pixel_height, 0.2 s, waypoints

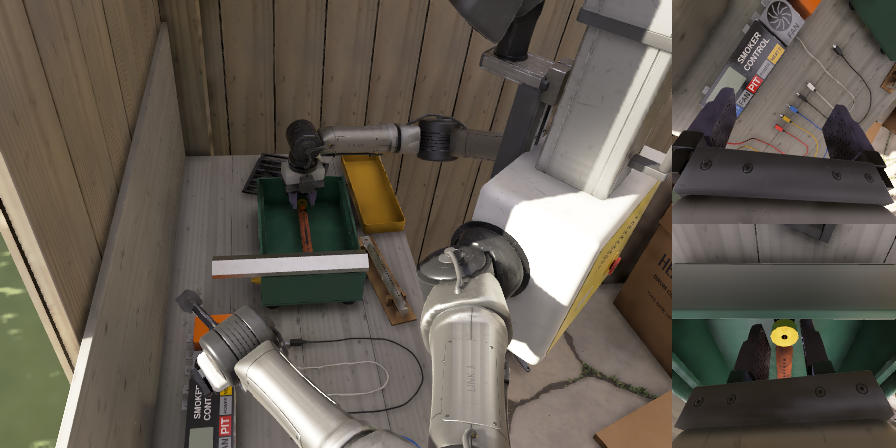R -28 879 1074, 0 100 0, 95 0 31, 34. L -104 716 481, -14 89 44, 80 -16 58, 94. Base. Camera 965, 4 66 75, 100 -6 0

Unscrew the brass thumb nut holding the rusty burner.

R301198086500555500500 L234363249
